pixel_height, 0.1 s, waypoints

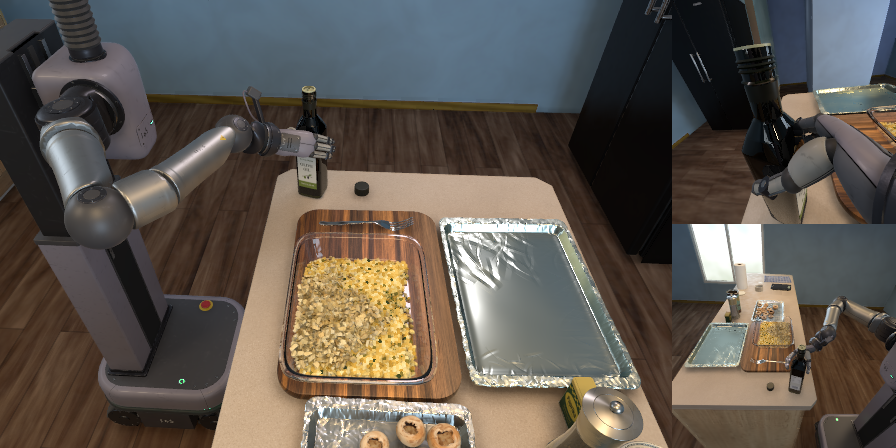R -51 567 888, 26 56 79, 95 0 -32, 69, tips 12 -2 104, 17 80 105, 3 80 105, -10 81 102. Camera 704, 0 67 74, 100 0 0

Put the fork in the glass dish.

R302148147500500500510t500491499i500509499m500509500r500509500
